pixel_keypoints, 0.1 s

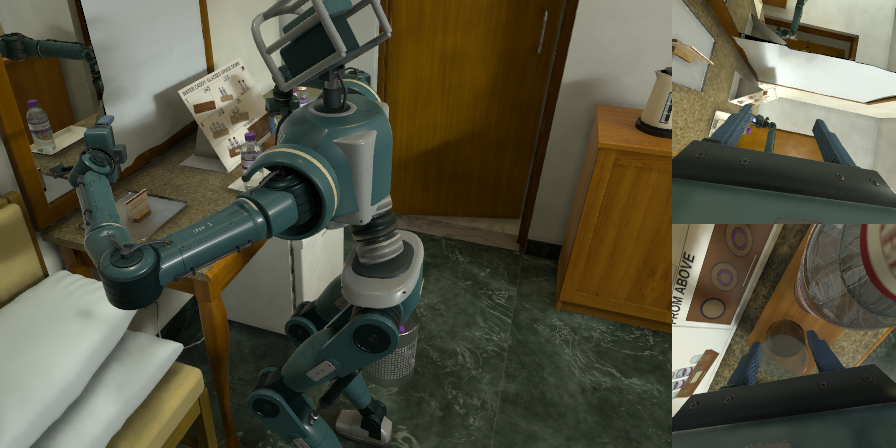R -194 -340 1976, -9 76 65, 91 -20 35, 62. L -501 -188 1230, -16 -45 88, 2 -89 -45, 85. Base. Camera 1580, 0 -85 -53

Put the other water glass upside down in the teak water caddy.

R446313500434360499457355501 L265401500 B500500500
